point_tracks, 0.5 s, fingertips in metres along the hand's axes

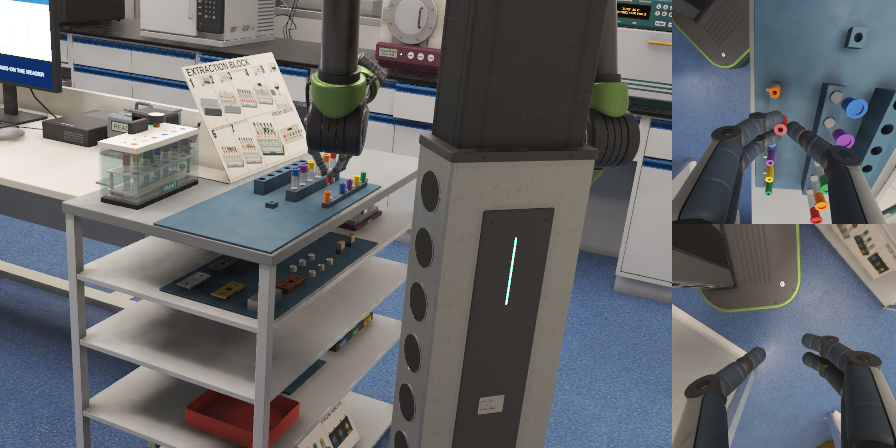R 362 195 1696, -6 94 33, -32 -33 89, 39, tips 0 -29 145, 12 28 147, -12 28 147. L -16 -124 1824, -7 94 33, -90 -20 39, 3, tips 0 11 146, 12 -10 148, -12 -10 147. Base. Camera 1435, 7 -94 -33
0: (514.5, 262.8, 1.656)
1: (513.9, 321.6, 1.670)
2: (499.7, 309.3, 1.723)
3 thumb: (0.000, -0.029, 0.145)
4 index: (0.012, 0.028, 0.147)
5 middle: (-0.012, 0.028, 0.147)
10: (331.2, 116.6, 1.784)
11: (323.2, 167.7, 1.829)
12: (332.5, 169.5, 1.820)
13 thumb: (0.000, 0.011, 0.146)
14 index: (0.012, -0.010, 0.148)
15 middle: (-0.012, -0.010, 0.147)
base: (0.000, 0.000, 0.000)

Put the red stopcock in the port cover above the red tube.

0: (514.3, 262.8, 1.656)
1: (513.8, 321.6, 1.669)
2: (499.5, 309.3, 1.722)
3 thumb: (0.000, -0.029, 0.146)
10: (280.6, 89.0, 1.734)
11: (274.1, 142.4, 1.777)
12: (282.1, 143.8, 1.770)
13 thumb: (0.000, 0.007, 0.145)
14 index: (0.012, -0.007, 0.147)
15 middle: (-0.012, -0.008, 0.146)
